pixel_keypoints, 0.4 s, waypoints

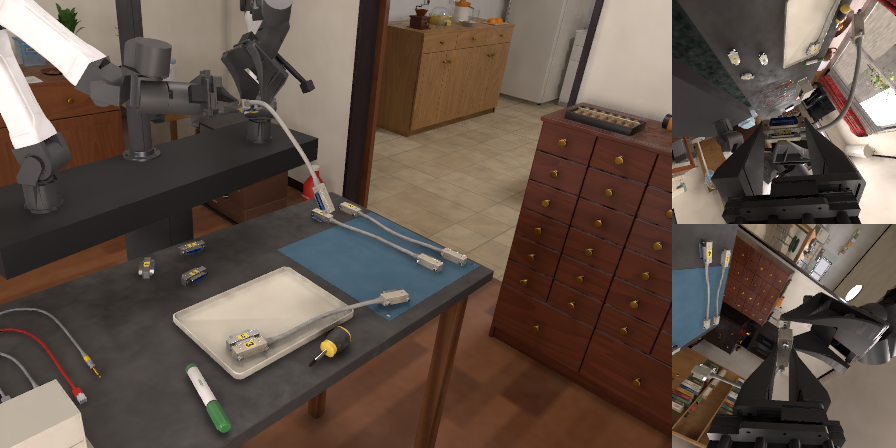R -202 -231 1095, 85 -6 53, -6 -100 -2, 16. L -160 -239 1129, -32 85 -41, 74 -5 -67, 54. Camera 617, 8 -88 -46

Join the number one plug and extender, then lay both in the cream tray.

R337318503399333502397314502 L442258500431317502410326497
